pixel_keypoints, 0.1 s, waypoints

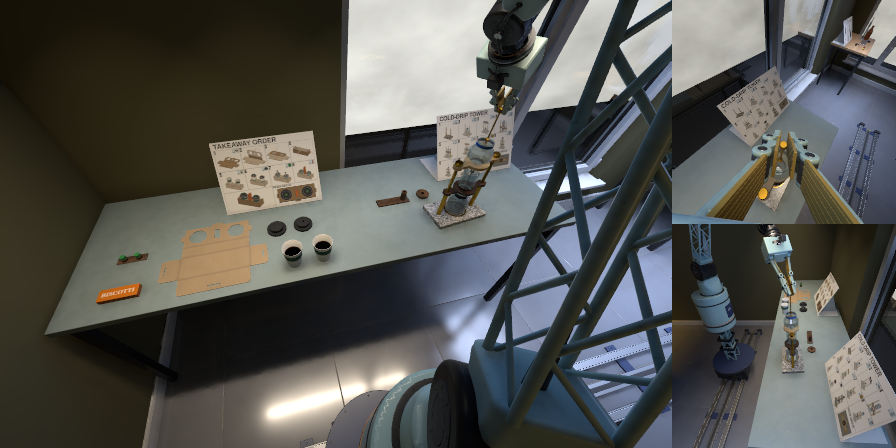R 513 -365 819, 47 16 87, 69 54 -48, 12. Base. Camera 847, 0 -66 -75

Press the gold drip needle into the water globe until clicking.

R659318559654347549659350556 B500500500
